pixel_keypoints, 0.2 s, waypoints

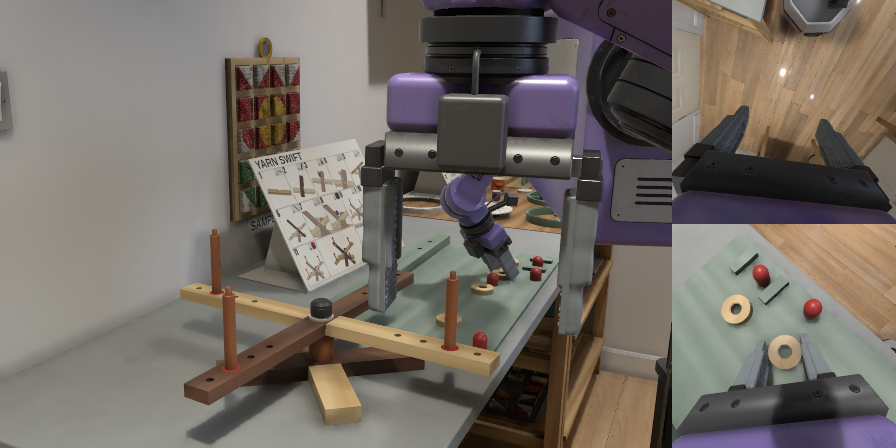R 362 97 1533, 50 73 46, 48 21 -85, 44. L 78 40 403, -1 97 24, 95 8 -31, 94. Base. Camera 490, 0 -97 -24

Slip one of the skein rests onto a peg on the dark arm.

R643499498656555495673565501 L646284500 B500500500
